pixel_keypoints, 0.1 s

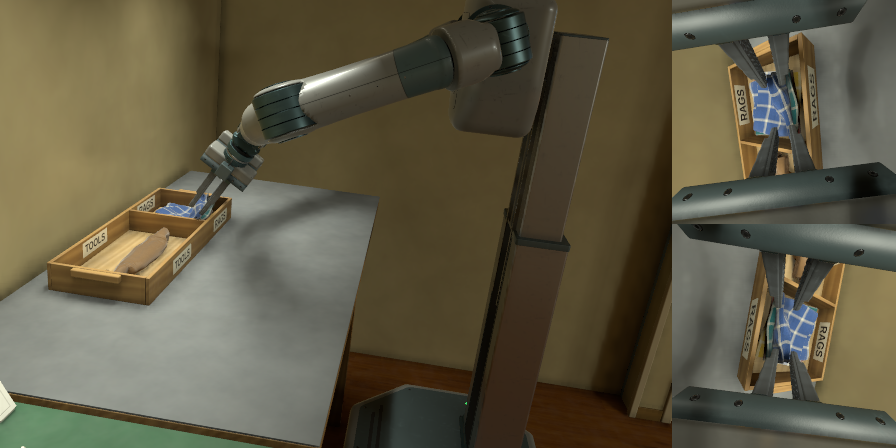R -344 -81 1672, -63 76 16, -78 -62 -14, 21. L -346 -46 1579, -61 67 43, 78 61 15, 20. Base. Camera 604, 10 -94 -34

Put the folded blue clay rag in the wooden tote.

R398391495380452496366438496 L386409494371468495357455496 B500500500
